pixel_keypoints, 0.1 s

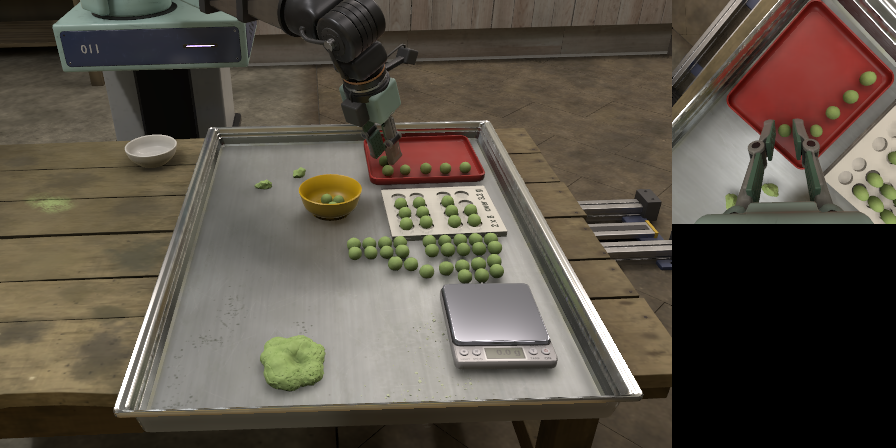R 78 -118 1051, 25 64 72, 74 35 -57, 22. Camera 494, -2 -85 -53

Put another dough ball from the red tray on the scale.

R531304502537386502558397502
